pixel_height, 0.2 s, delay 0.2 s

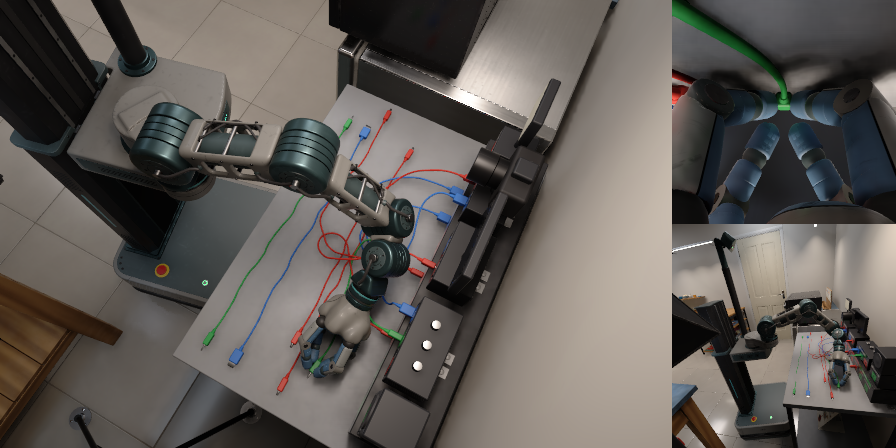R -20 1010 113, -49 59 -65, 31 -57 -76, 19, tips 0 -19 157, 19 0 157, 0 19 157, -19 0 157. Base. Camera 1035, 2 93 38, 100 -2 0

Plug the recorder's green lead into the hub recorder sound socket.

R316362020500500500481t500530478i456500462m500457463r543500464 B500500500
